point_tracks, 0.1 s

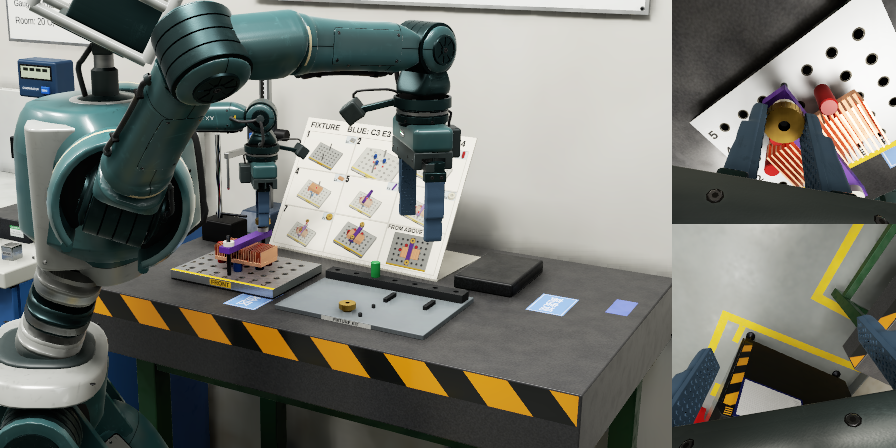R 103 -8 1270, 0 96 27, -18 -27 95, 110. L -148 -12 2074, -1 96 27, 19 27 -95, 27. Base. Camera 659, 0 -96 -27
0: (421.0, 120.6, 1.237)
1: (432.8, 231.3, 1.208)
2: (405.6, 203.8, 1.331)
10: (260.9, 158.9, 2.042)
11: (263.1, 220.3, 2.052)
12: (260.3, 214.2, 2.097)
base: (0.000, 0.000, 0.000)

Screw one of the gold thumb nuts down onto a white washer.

0: (421.2, 120.8, 1.237)
1: (432.9, 231.5, 1.208)
2: (405.8, 204.0, 1.331)
10: (260.9, 159.0, 2.041)
11: (258.1, 219.8, 2.055)
12: (266.0, 214.9, 2.091)
